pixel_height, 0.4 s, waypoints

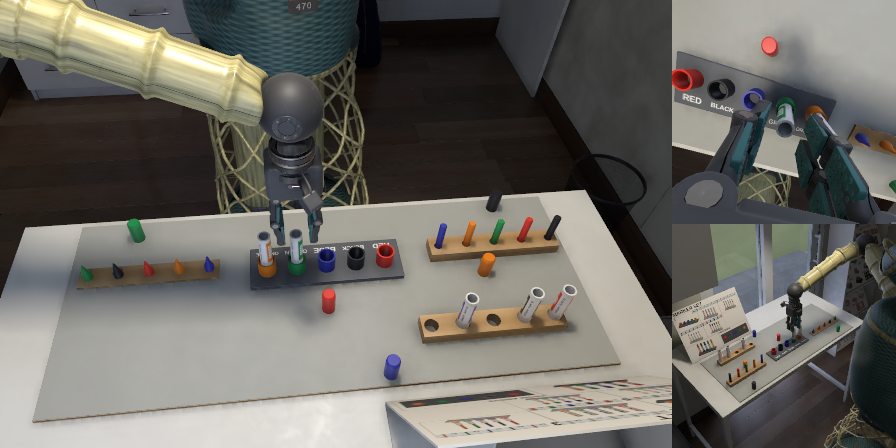R -49 645 552, 0 100 0, -99 0 -12, 39. Camera 781, 2 76 65, 100 -2 0

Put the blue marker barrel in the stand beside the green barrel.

R323216177500500500500
